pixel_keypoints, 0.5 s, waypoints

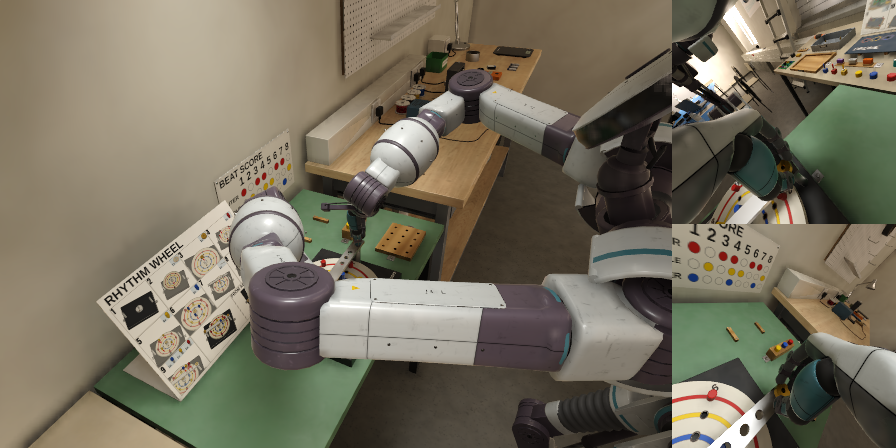R 63 36 1268, 4 80 60, 4 -60 80, 16, tips 22 40 152, 34 78 154, 8 76 154. L -80 197 1061, 3 80 60, -72 -40 57, 17, tips 22 -40 153, 34 -77 154, 10 -79 154. Base. Camera 923, -4 -80 -60

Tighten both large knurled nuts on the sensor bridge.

R520466500521524497521511503t500498500i500502500m500501500 L463564501461613503473626499t500502500i500498500m500498500 B500500500
